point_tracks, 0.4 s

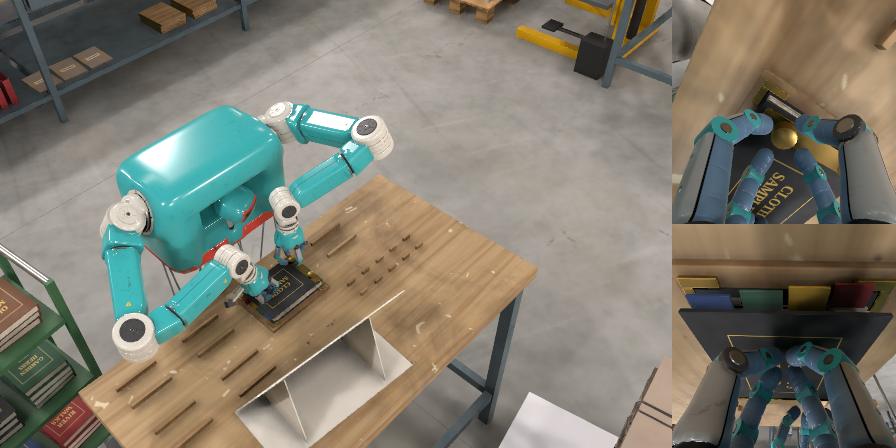R -186 185 1860, 33 44 84, -7 -87 48, 9, tips 0 -11 123, 12 0 123, 0 11 123, -12 0 123. L -126 96 1936, 4 70 71, 81 -44 38, 31, tips 0 22 123, 21 0 123, 0 -22 123, -22 0 123. Base. Camera 1494, -4 -71 -71
0: (247.7, 274.4, 1.760)
1: (267.2, 295.7, 1.853)
2: (266.9, 285.9, 1.867)
3: (0.000, -0.011, 0.123)
4: (0.012, 0.000, 0.123)
5: (0.000, 0.011, 0.123)
6: (-0.012, 0.000, 0.123)
10: (286.9, 227.3, 1.851)
11: (298.2, 252.6, 1.946)
12: (283.4, 260.7, 1.927)
13: (0.000, 0.022, 0.123)
14: (0.021, 0.000, 0.123)
15: (0.000, -0.022, 0.123)
16: (-0.022, 0.000, 0.123)
base: (0.000, 0.000, 0.000)

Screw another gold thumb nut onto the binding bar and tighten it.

0: (248.0, 275.6, 1.763)
1: (267.3, 297.8, 1.855)
2: (267.0, 286.0, 1.872)
3: (0.000, -0.017, 0.126)
4: (0.016, 0.000, 0.125)
5: (0.000, 0.011, 0.124)
6: (-0.011, 0.000, 0.123)
10: (286.6, 227.0, 1.849)
11: (292.7, 249.7, 1.952)
12: (288.7, 263.0, 1.917)
